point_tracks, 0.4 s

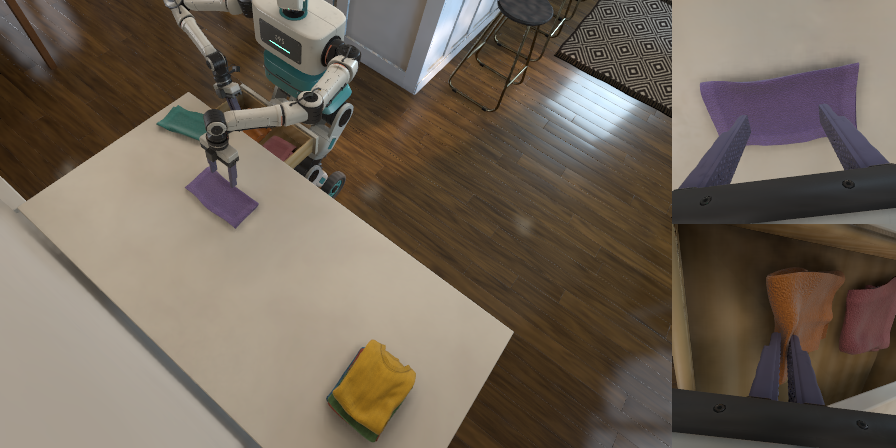R -422 -457 1792, 22 75 63, 72 31 -63, 9. L -397 -169 1438, -14 52 84, 79 57 -23, 85. Base. Camera 2128, 9 -47 -88
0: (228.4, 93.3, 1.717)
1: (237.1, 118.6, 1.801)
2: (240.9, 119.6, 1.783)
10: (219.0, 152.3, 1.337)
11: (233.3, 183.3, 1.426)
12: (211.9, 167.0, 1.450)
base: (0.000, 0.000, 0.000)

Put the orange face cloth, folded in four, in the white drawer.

0: (226.2, 94.7, 1.737)
1: (235.6, 120.0, 1.818)
2: (238.8, 120.7, 1.801)
10: (218.9, 152.3, 1.337)
11: (233.3, 183.3, 1.426)
12: (211.9, 167.0, 1.450)
